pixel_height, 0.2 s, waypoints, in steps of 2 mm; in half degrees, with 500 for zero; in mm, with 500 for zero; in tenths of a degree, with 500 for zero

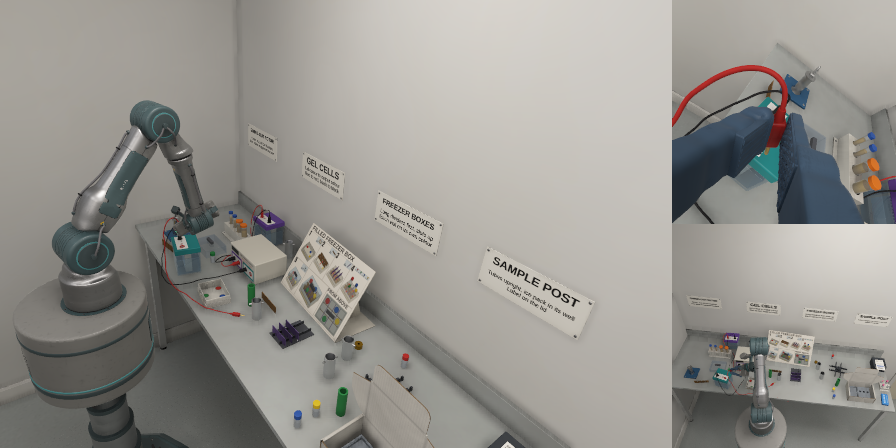R -543 798 1465, -51 47 72, 67 -31 68, 11. Base. Camera 1920, 4 45 89, 100 -8 0

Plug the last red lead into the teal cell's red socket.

R181223556496508517489 B500500500
